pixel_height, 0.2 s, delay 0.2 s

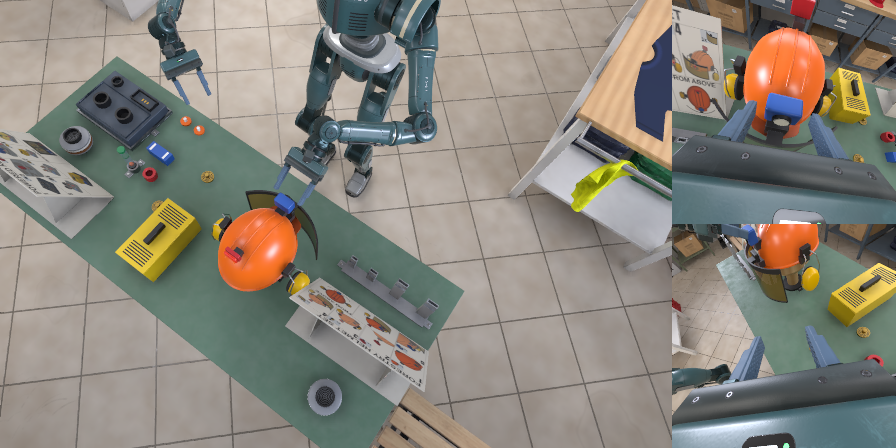R -356 1145 861, 42 60 -68, -86 1 -51, 58. L -69 1166 555, -48 57 -67, -82 -1 58, 74. Base. Camera 1466, 5 93 37, 100 -5 0

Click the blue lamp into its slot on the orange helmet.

R196095322 L298173346501506500487 B500500500
